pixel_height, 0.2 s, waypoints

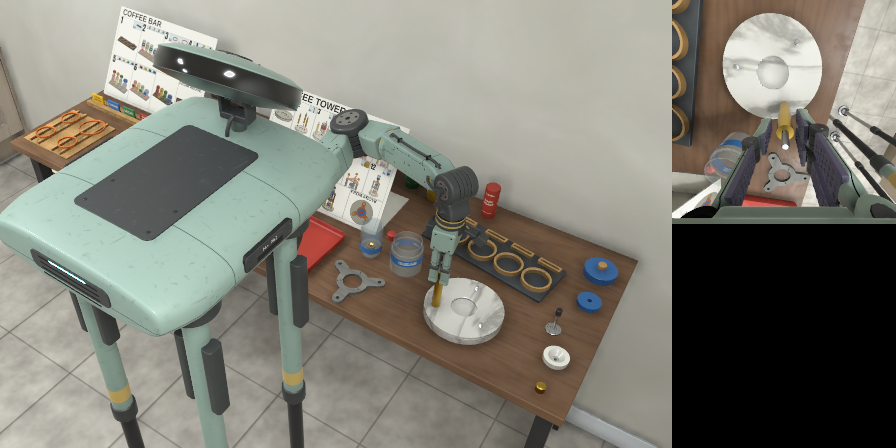R 260 1110 1102, 0 100 0, -41 0 -91, 30. Base. Camera 1253, 1 66 75, 100 -2 0

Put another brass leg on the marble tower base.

R442258180500500500500
